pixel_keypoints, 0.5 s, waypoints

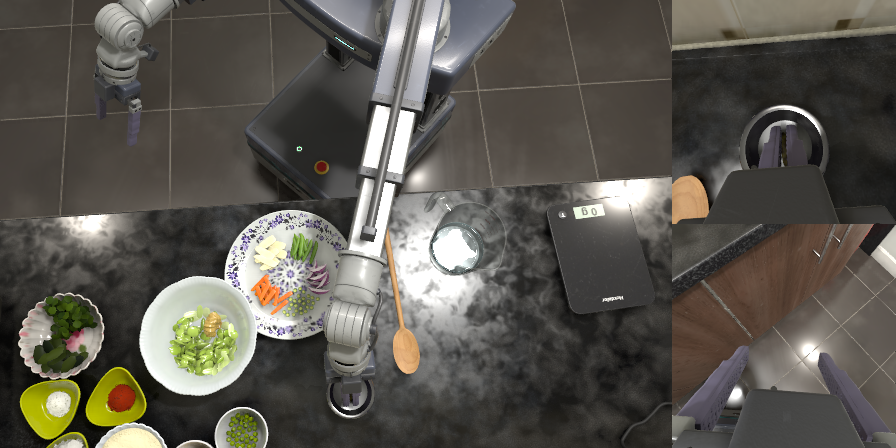R -453 -201 1082, -33 58 74, -76 -64 15, 80. L 27 318 952, 4 71 71, -100 8 -3, 5. Camera 1024, 1 -24 -97

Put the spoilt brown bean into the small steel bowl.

R281283493296373494263330494 L511709493505762493523759493
